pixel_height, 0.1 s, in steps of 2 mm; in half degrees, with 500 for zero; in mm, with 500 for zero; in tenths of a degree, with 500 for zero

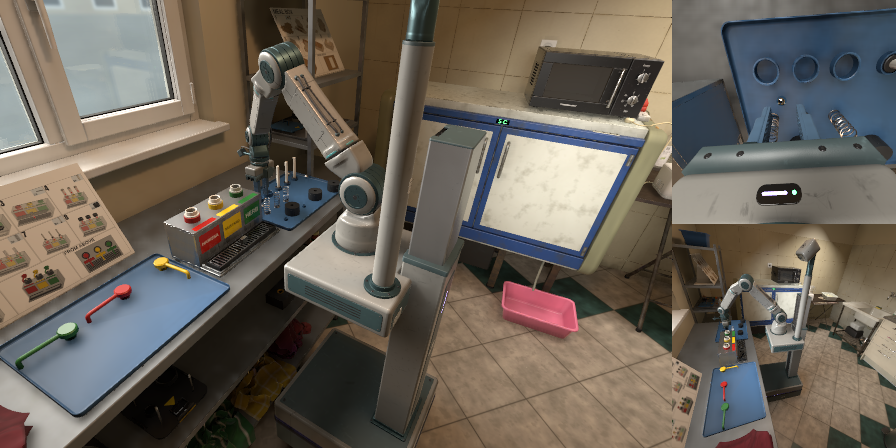R -251 616 1202, 0 100 0, 46 0 89, 34. Base. Camera 1483, 2 52 85, 100 -5 0

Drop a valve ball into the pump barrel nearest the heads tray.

R261195429499501501500 B500500500
